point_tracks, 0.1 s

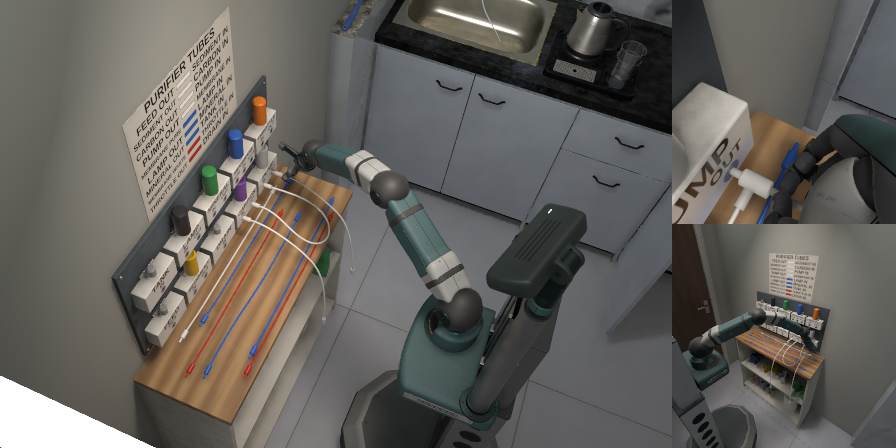R -167 -146 2120, -60 61 51, 27 -44 85, 0, tips 19 42 106, 19 56 107, 6 45 63. Base. Camera 2517, 6 -59 -80
0: (304.9, 153.3, 2.059)
1: (282.4, 179.2, 2.112)
2: (284.5, 176.8, 2.129)
3: (0.019, 0.042, 0.106)
4: (0.019, 0.056, 0.107)
5: (0.006, 0.045, 0.063)
base: (0.000, 0.000, 0.000)

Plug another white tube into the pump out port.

0: (304.3, 153.0, 2.060)
1: (281.8, 179.0, 2.112)
2: (283.9, 176.6, 2.130)
3: (0.020, 0.058, 0.095)
4: (0.022, 0.042, 0.098)
base: (0.000, 0.000, 0.001)
